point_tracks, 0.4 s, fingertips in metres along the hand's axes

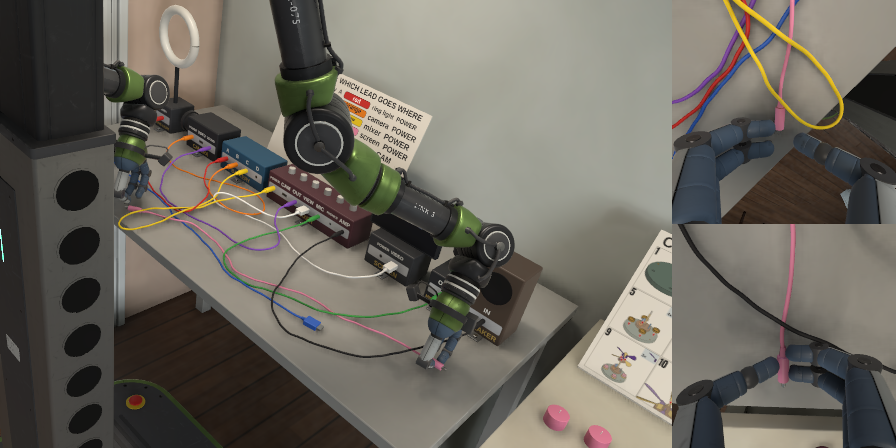R 168 246 1083, -18 85 50, 55 -34 76, 6, tips 0 -13 128, 12 10 130, -12 11 130. L -448 -52 1341, -17 85 50, -14 48 -87, 17, tips 0 18 129, 12 -17 131, -12 -16 130. Base. Camera 742, 18 -85 -50
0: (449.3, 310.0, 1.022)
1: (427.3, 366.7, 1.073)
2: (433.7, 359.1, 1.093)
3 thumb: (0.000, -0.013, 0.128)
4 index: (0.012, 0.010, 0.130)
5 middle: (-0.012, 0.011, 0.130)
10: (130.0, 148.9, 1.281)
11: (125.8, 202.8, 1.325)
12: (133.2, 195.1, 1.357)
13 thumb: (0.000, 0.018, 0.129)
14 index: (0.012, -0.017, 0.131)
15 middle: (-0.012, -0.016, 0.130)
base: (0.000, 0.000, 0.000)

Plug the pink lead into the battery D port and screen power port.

0: (449.6, 310.1, 1.023)
1: (428.3, 365.8, 1.075)
2: (433.2, 360.1, 1.091)
3 thumb: (0.000, -0.011, 0.127)
4 index: (0.012, 0.006, 0.128)
5 middle: (-0.012, 0.008, 0.129)
10: (127.9, 150.1, 1.288)
11: (123.8, 203.6, 1.332)
12: (130.8, 195.7, 1.364)
13 thumb: (0.000, 0.018, 0.130)
15 middle: (-0.012, -0.017, 0.130)
